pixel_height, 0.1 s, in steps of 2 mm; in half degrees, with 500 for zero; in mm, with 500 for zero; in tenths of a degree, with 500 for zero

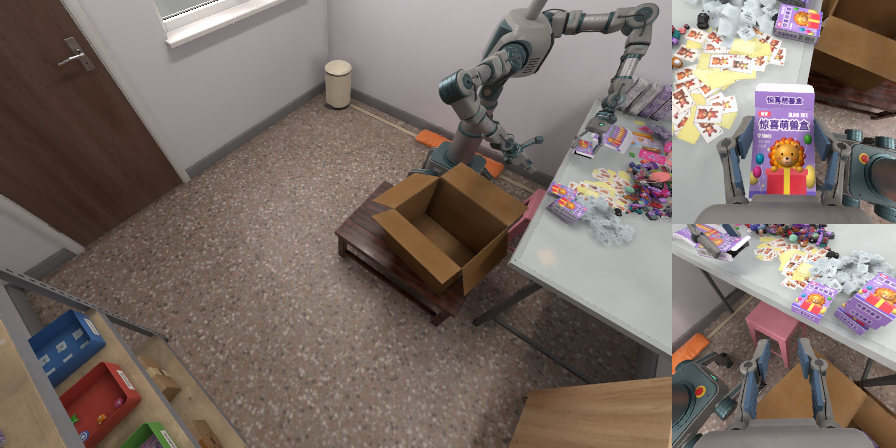R 842 873 886, 82 57 -6, -7 0 -100, 37. L 1144 883 1004, -34 74 -58, -87 -3 49, 71. Base. Camera 1682, -1 83 56, 100 1 0

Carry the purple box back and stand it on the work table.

R529165405 L588155390502498498495 B500500500
